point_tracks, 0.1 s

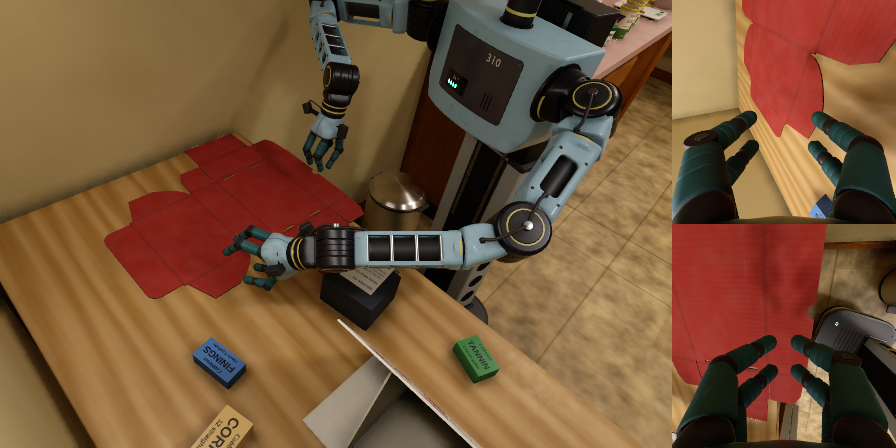R -41 -159 1138, -24 78 58, 64 -32 69, 14, tips 19 -15 131, 19 15 131, -19 15 131, -19 -15 131. L -179 70 871, -81 12 57, 43 78 45, 56, tips 19 36 131, 19 -36 132, -19 -37 131, -19 36 131. Base. Camera 1541, 11 -71 -70
0: (329.8, 117.9, 1.068)
1: (314.5, 162.2, 1.126)
2: (323.3, 159.3, 1.150)
3: (0.019, -0.015, 0.131)
4: (0.019, 0.015, 0.131)
5: (-0.019, 0.015, 0.131)
6: (-0.019, -0.015, 0.131)
10: (290.0, 253.9, 0.802)
11: (253.9, 272.8, 0.888)
12: (233.4, 244.0, 0.854)
13: (0.019, 0.036, 0.131)
14: (0.019, -0.036, 0.132)
15: (-0.019, -0.037, 0.131)
16: (-0.019, 0.036, 0.131)
base: (0.000, 0.000, 0.000)

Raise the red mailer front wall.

0: (333.4, 128.1, 1.094)
1: (316.3, 170.9, 1.148)
2: (325.2, 168.7, 1.172)
3: (0.019, -0.016, 0.131)
5: (-0.019, 0.015, 0.132)
10: (287.6, 259.5, 0.815)
11: (252.8, 277.1, 0.902)
12: (232.7, 248.6, 0.868)
13: (0.019, 0.037, 0.131)
15: (-0.019, -0.037, 0.132)
16: (-0.019, 0.037, 0.131)
